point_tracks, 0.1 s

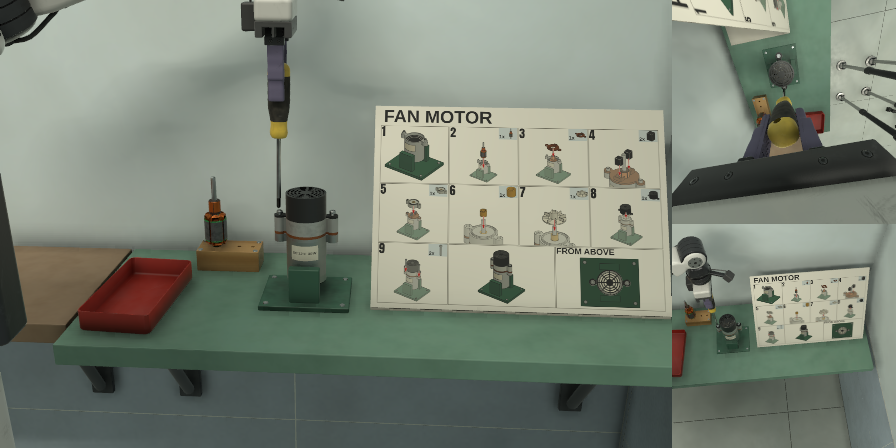R -79 -182 987, -1 94 34, -1 34 -94, 33. Camera 472, 0 -94 -34
0: (275.5, -4.4, 0.946)
1: (278.4, 85.3, 1.012)
2: (275.1, 91.8, 0.962)

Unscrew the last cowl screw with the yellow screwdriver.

0: (274.7, -4.9, 0.945)
1: (285.8, 85.9, 1.003)
2: (267.3, 90.5, 0.968)
